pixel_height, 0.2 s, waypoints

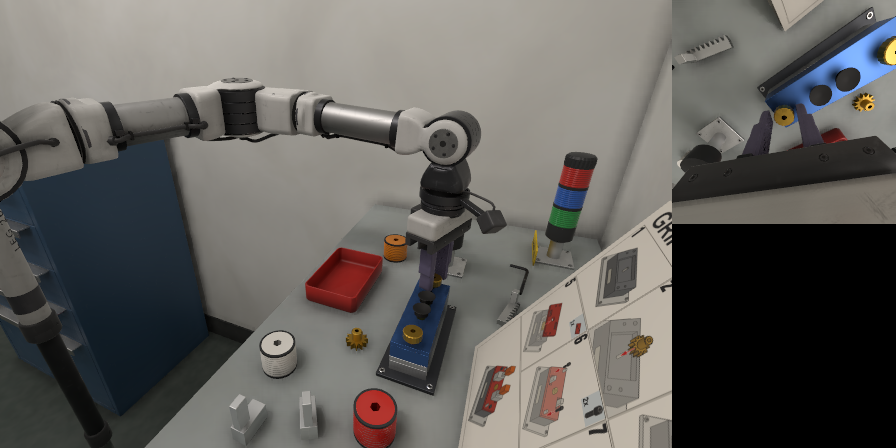R 152 334 483, 0 100 0, -72 0 -70, 33. Base. Camera 409, -1 44 90, 100 2 0

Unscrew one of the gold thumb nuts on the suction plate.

R433275076500556500500
